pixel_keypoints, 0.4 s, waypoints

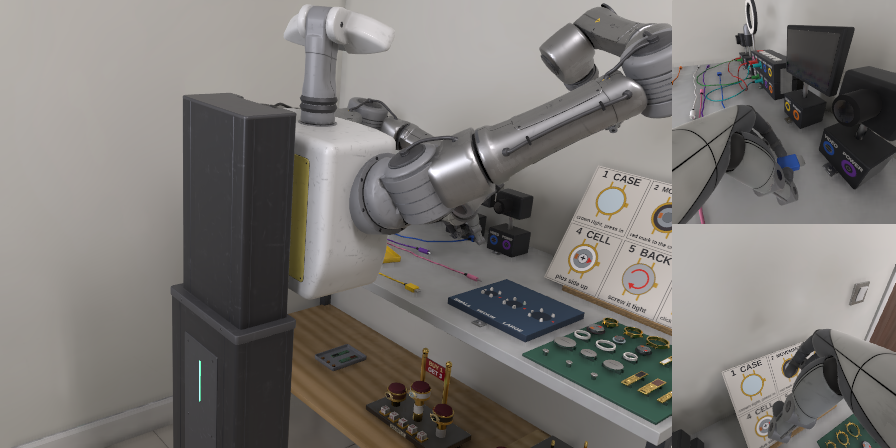R 537 -202 1510, 1 59 81, 99 9 -8, 22, tips 15 24 122, 17 77 124, 7 47 80, -11 44 71. L 351 39 1847, 45 72 52, 46 31 -83, 5, tips 17 -36 122, 19 -66 123, 7 -48 67, -11 -46 60. Base. Camera 655, 6 -95 -32

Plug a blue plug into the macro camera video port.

R772290500744353500767355500t500499500m499500499r500500500 L628474503643524511638521507t501481492i504520490m500499498r500499499 B500500500
